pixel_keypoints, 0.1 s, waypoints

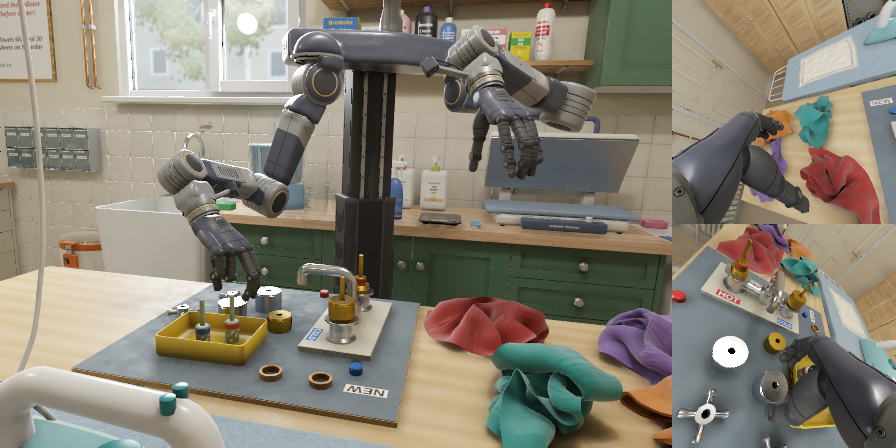R -190 119 853, -3 98 19, 84 12 -53, 64, tips 15 7 124, 24 86 125, 6 86 125, -10 41 65, -21 39 59. L 265 -95 779, -3 98 19, -28 -19 94, 96, tips 15 12 123, 21 -106 124, 4 -106 125, -13 -107 122, -28 -104 102. Base. Camera 352, 3 -98 -18

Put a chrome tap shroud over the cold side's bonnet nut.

R395510501383599499412611502t500502500i500497500m500498500r500500500l500500499 L661306501636412500677419500 B500500500
